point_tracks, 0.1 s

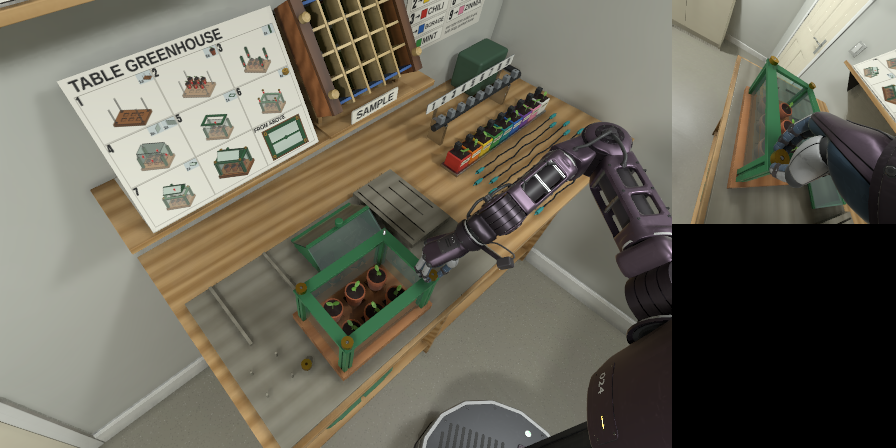R 210 109 868, 0 60 80, -99 12 -9, 15, tips 12 27 104, 21 52 105, 7 55 105, -8 33 53, -17 33 48. Base. Camera 926, 2 -60 -80
0: (445.1, 242.4, 0.772)
1: (440.6, 272.7, 0.869)
2: (425.0, 274.7, 0.866)
3: (0.012, 0.027, 0.104)
4: (0.021, 0.052, 0.105)
5: (0.007, 0.055, 0.105)
6: (-0.008, 0.033, 0.053)
7: (-0.017, 0.033, 0.048)
base: (0.000, 0.000, 0.000)

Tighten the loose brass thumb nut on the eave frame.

0: (444.9, 241.5, 0.772)
1: (436.8, 274.7, 0.866)
2: (427.5, 271.8, 0.869)
3: (0.016, 0.054, 0.091)
4: (0.018, 0.039, 0.099)
5: (0.005, 0.037, 0.097)
6: (-0.008, 0.034, 0.051)
7: (-0.017, 0.033, 0.047)
